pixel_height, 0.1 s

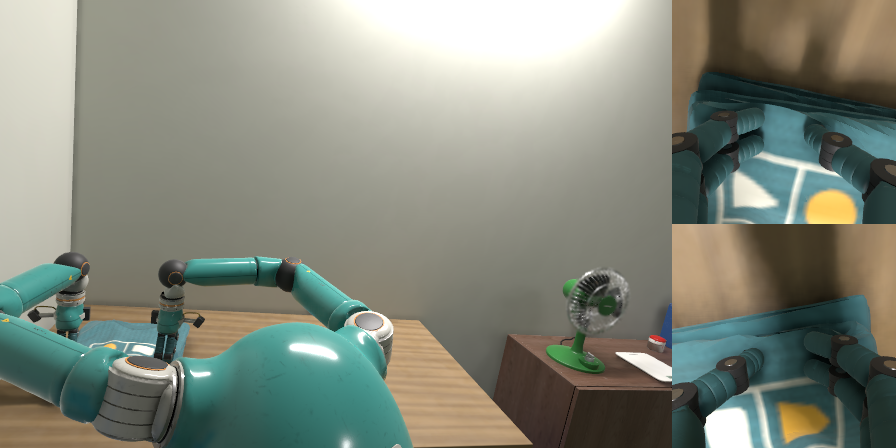R -351 602 1015, 0 100 0, 10 0 -99, 29, tips 0 -24 145, 12 23 147, -12 23 147. L -575 602 969, 0 100 0, -36 0 93, 29, tips 0 24 145, 12 -22 146, -12 -23 147. Base. Camera 669, 3 18 98, 99 -14 0

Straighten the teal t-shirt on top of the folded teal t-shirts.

R167362062500500500501t500500500i500500500m500500500 L068360062500500500501t500500500i500500500m500500500
